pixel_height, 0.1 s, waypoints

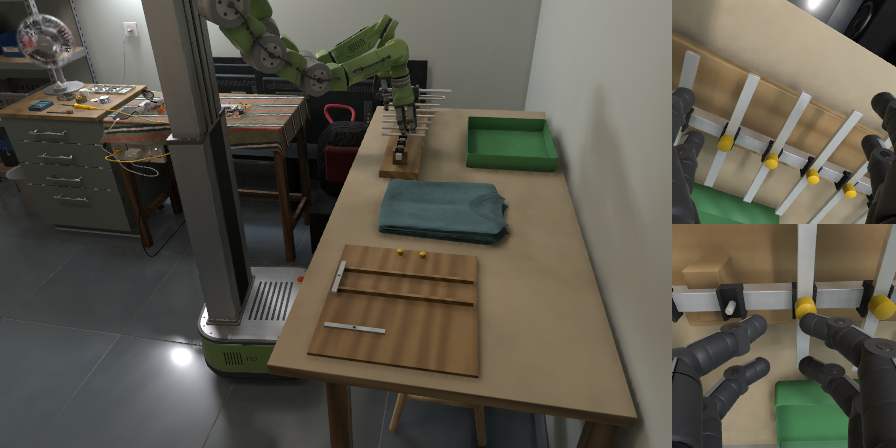R 216 695 1661, 18 98 -3, 21 -1 98, 23, tips 18 -19 147, 18 19 147, -18 19 146, -18 -19 146. L 151 664 1851, 0 100 0, -23 0 97, 126, tips 18 71 147, 18 -72 147, -18 -72 147, -18 72 147. Base. Camera 827, -2 54 84, 100 4 0

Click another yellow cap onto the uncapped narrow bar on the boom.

R410130143498499499506t500500500i500505502m500500500r500501500 L386101162500501500474t500487500i500516500m500515500r500486500 B500500500
